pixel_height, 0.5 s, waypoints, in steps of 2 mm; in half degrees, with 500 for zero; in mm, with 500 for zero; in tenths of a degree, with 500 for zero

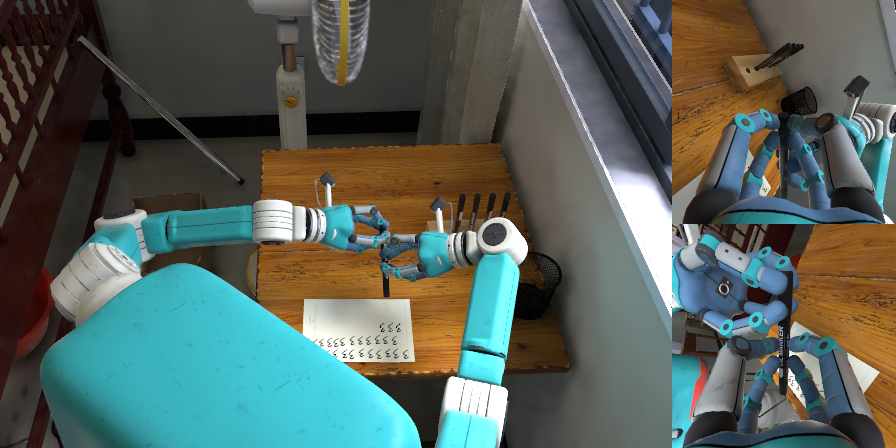R 95 963 813, -84 48 23, 41 86 -31, 16, tips 0 -15 122, 15 0 122, 0 14 122, -15 0 122. L 83 937 863, 89 37 26, 29 -90 32, 12, tips 0 13 122, 13 0 122, 0 -13 121, -13 0 121. Base. Camera 1773, 0 73 68, 100 0 0

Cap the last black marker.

R406263410502503495513t500494501i506500500m500507500r494500500 L385224420509498502488t500478485i470500478m501530477r530500478 B500500500
